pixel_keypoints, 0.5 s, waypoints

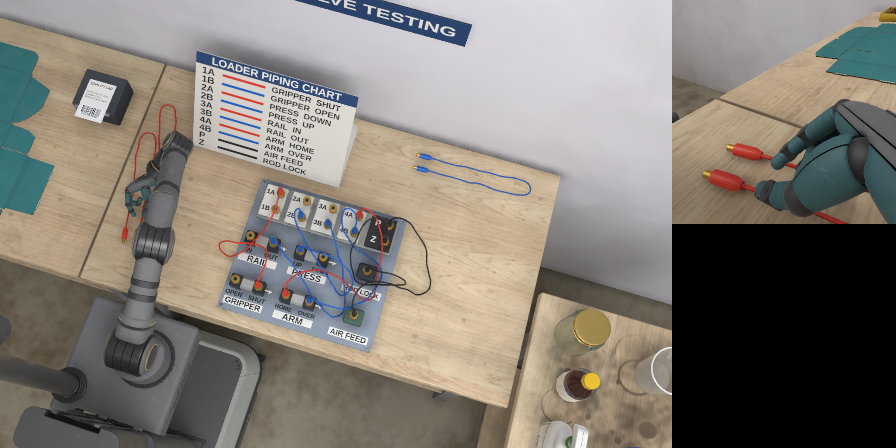R -518 -29 2015, -6 91 42, -100 -6 0, 6, tips 13 26 105, 13 53 105, 5 37 62. Base. Camera 1957, 2 -29 -96

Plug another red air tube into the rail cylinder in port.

R303438507312500509299499509t500500500i500500500m500500500 B500500500
